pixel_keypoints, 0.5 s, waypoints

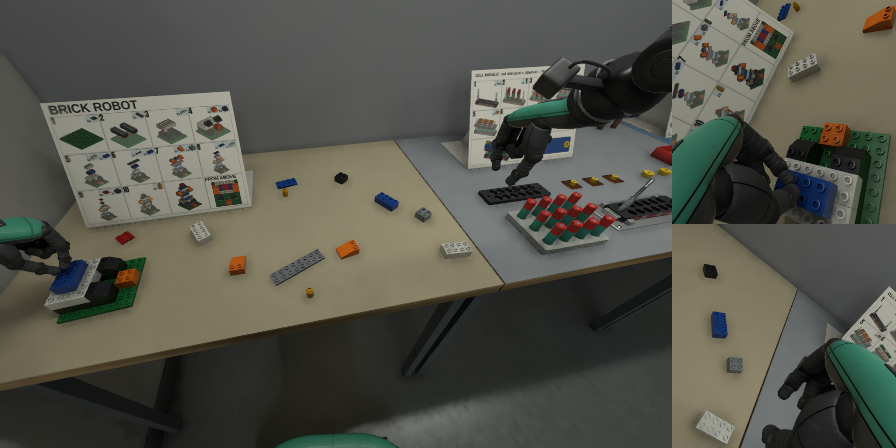R 289 -92 438, 0 71 71, -13 -70 70, 15, tips 15 25 125, 15 68 125, 6 44 75, -10 40 67, -22 39 60. L -524 81 479, 0 71 70, -49 61 -62, 0, tips 16 -41 123, 16 -55 124, 6 -43 73, -10 -40 65, -21 -39 59. Base. Head -2 40. Camera 486, 0 -71 -71

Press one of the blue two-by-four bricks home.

R706308500673428496659410504t500500500i500500500m499500499r500500500l500500500 L170503524220576516235561523t499506502i500496502m500500501r500500501l500500501 B500500500
